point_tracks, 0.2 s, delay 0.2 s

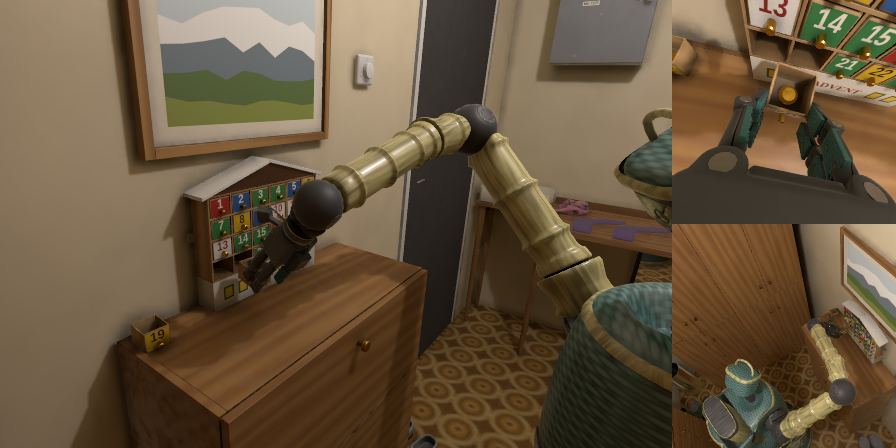R -145 104 840, -50 59 63, 67 -20 72, 49. Camera 468, 3 -95 -32
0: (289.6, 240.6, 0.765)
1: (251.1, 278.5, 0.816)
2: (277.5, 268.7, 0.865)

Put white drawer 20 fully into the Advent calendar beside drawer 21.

0: (289.2, 236.7, 0.784)
1: (254.4, 271.6, 0.843)
2: (276.3, 264.1, 0.882)
